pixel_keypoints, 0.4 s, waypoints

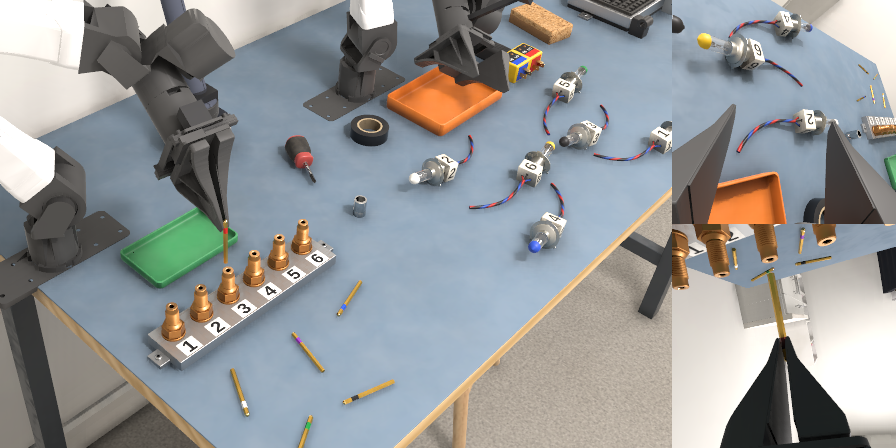R -136 -4 1040, 51 84 -18, 79 -37 49, 4. L 241 -228 1380, 12 91 -40, -72 -19 -66, 75. Camera 819, 7 -75 -65

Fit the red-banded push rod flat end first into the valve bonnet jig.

R340378507379507505393498502 L638188500
